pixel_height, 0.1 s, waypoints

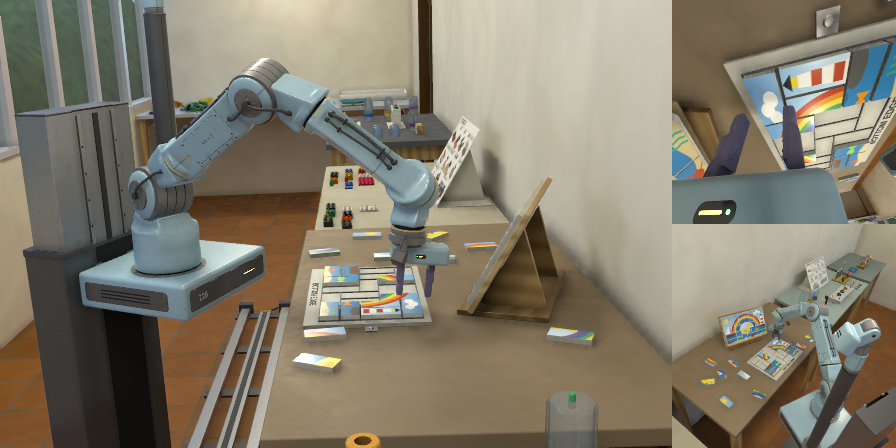R 103 475 1361, -11 99 1, -99 -11 1, 41. Base. Camera 532, -1 25 97, 100 4 0

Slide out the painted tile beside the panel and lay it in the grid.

R431291065500499453500 B500500500
